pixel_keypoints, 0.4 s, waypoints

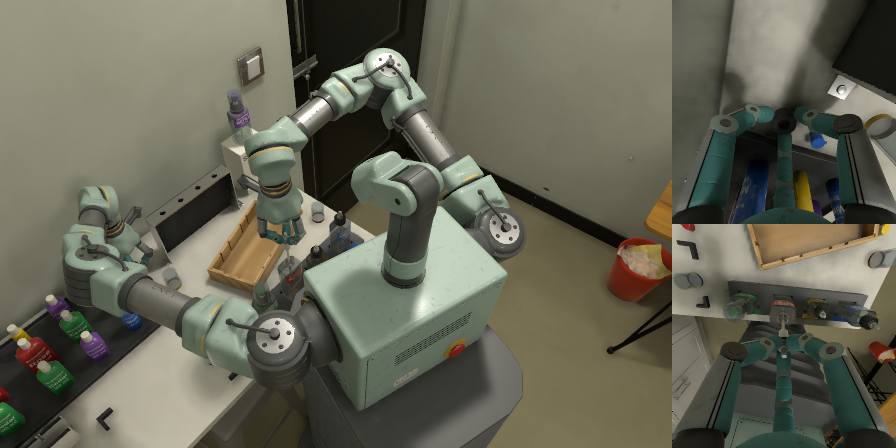R -107 26 1048, 3 63 78, 90 -36 25, 7, tips 0 -11 146, 10 6 146, -11 6 146. L -523 108 1281, 2 64 76, 98 -17 13, 27, tips 0 22 146, 19 -11 147, -18 -9 146. Base. Camera 1958, -2 -64 -77

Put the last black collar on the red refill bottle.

R445489546448543543456538541t498513493i486492491m517489489 L281519500303560500291563501t500494497i490505495m508504497 B500500500
